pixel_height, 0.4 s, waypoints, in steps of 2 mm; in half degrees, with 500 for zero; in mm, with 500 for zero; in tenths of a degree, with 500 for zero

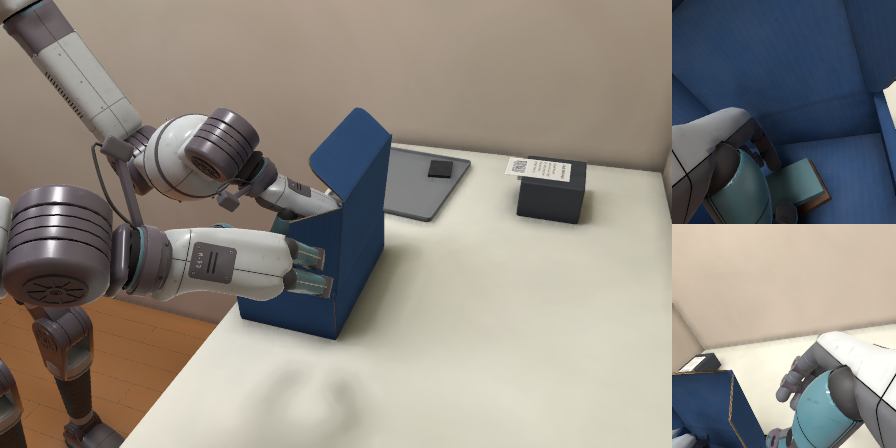R -76 384 527, 27 64 72, 94 0 -35, 34, tips 22 30 153, 30 85 155, 6 85 154. L -60 544 737, 0 100 0, -99 0 -17, 26, tips 25 -26 133, 25 -90 135, 9 -55 81. Base. Camera 1370, -3 53 85, 100 5 0

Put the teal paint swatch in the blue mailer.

R286264493500500500499t500500500i500500500 L315274404499500500485t500497498i500505499m500500500 B500500500
